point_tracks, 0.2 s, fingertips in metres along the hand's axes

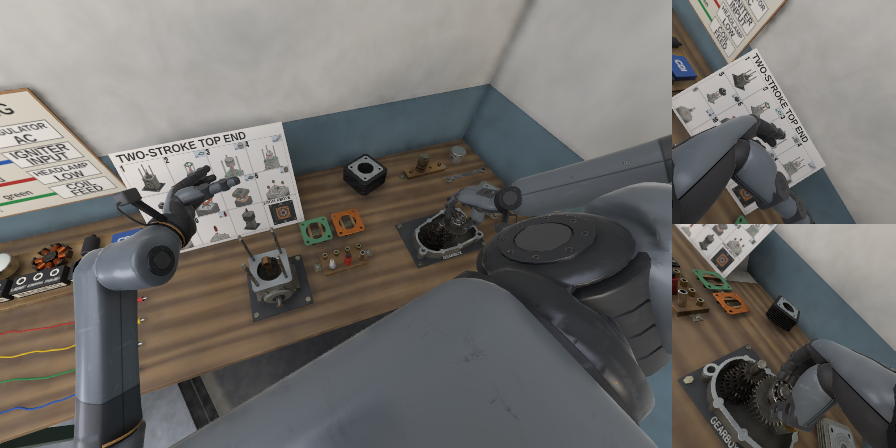R 333 -13 691, 1 53 85, -55 -71 45, 30, tips 15 22 123, 25 68 124, 6 70 124, -14 43 57. L -240 -94 522, 63 -58 51, 74 24 -63, 96, tips 17 13 122, 29 -106 123, 6 -107 125, -18 -107 121. Base. Camera 679, 0 -55 -83
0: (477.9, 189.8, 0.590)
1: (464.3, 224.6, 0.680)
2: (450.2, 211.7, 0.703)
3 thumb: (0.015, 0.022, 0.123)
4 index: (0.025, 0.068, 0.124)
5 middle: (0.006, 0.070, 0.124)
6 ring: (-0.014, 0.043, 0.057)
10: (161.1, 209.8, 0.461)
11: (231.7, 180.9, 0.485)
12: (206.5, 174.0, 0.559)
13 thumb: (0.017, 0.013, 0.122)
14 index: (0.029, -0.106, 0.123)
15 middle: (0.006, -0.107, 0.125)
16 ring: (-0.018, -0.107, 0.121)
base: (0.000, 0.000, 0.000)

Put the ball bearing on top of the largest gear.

0: (475.6, 194.2, 0.603)
1: (460.6, 226.2, 0.696)
2: (450.8, 217.3, 0.712)
3 thumb: (0.024, 0.076, 0.094)
4 index: (0.024, 0.041, 0.113)
5 middle: (0.006, 0.042, 0.111)
6 ring: (-0.013, 0.043, 0.056)
10: (162.6, 208.7, 0.462)
11: (232.9, 180.1, 0.487)
12: (207.7, 173.4, 0.561)
